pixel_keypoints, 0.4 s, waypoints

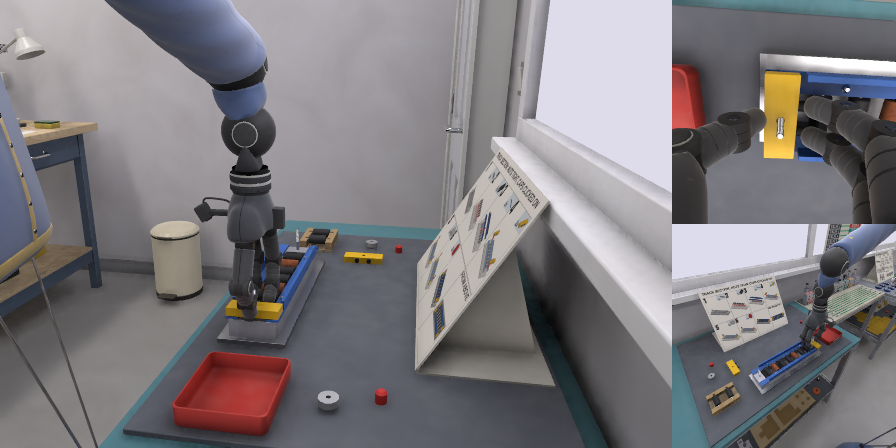R -127 119 834, -1 95 31, 15 -30 94, 32, tips 0 -28 176, 15 27 178, -15 27 178. Base. Camera 442, 1 -95 -30

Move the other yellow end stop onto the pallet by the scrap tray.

R416484494415601501421587485t500511497i500490497m500491497 B500500500
